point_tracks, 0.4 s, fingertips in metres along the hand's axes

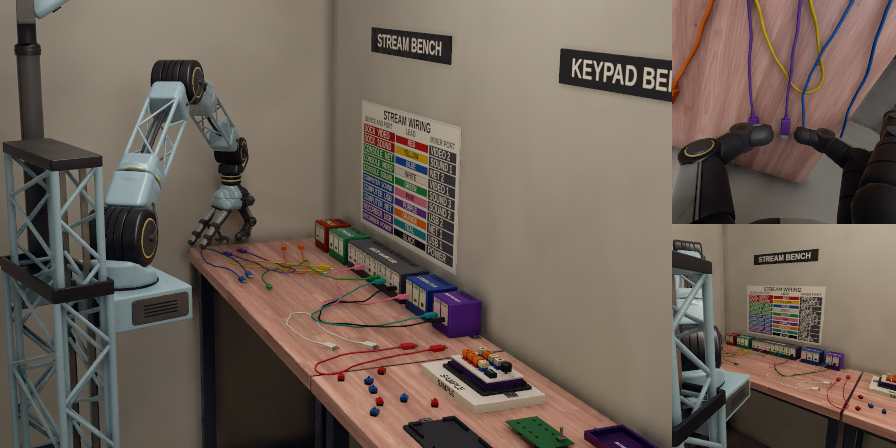R -314 51 3175, -1 98 22, -76 14 -64, 24, tips 0 -25 157, 30 124 157, 0 23 160, -30 125 157. Base. Camera 818, 1 -97 -23
0: (230.6, 201.0, 3.148)
1: (237.1, 238.7, 3.189)
2: (225.2, 240.9, 3.161)
3 thumb: (0.000, -0.025, 0.157)
4 index: (0.030, 0.124, 0.157)
5 middle: (0.000, 0.023, 0.160)
6 ring: (-0.030, 0.125, 0.157)
base: (0.000, 0.000, 0.000)

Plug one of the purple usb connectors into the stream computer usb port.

0: (228.9, 204.6, 3.157)
1: (235.1, 242.1, 3.199)
2: (223.4, 244.3, 3.171)
3 thumb: (0.000, -0.025, 0.158)
4 index: (0.030, 0.125, 0.157)
6 ring: (-0.030, 0.124, 0.158)
